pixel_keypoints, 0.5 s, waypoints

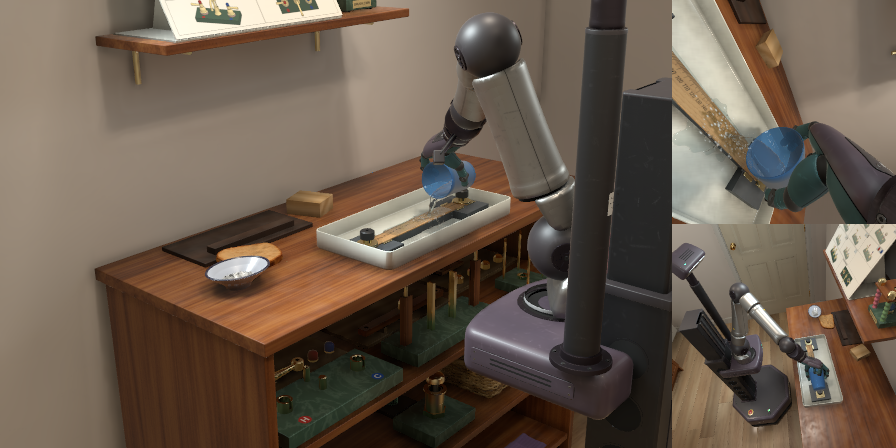R 245 -100 1867, 38 65 66, -75 -21 63, 65, tips 16 9 125, 23 89 126, 6 89 125, -10 43 56, -22 42 51. Base. Camera 642, -3 -94 -34

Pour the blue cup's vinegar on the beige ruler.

R596374502629430507601422502t499513499i499495500m501492499r500499500l501499500
